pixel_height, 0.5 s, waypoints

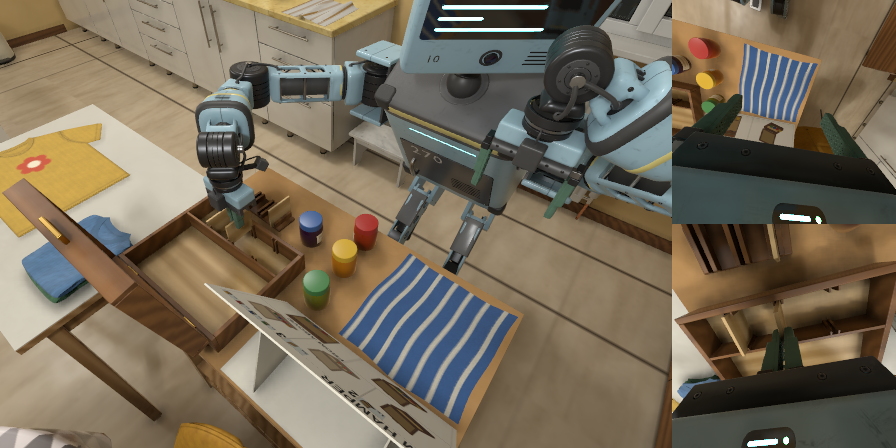R -222 658 592, -1 100 0, 78 1 -62, 4. L 290 410 438, 0 100 0, 79 0 -62, 110. Base. Camera 757, 1 75 67, 100 -2 0

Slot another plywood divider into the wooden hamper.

R238231063500500500496 L512191346 B500500500
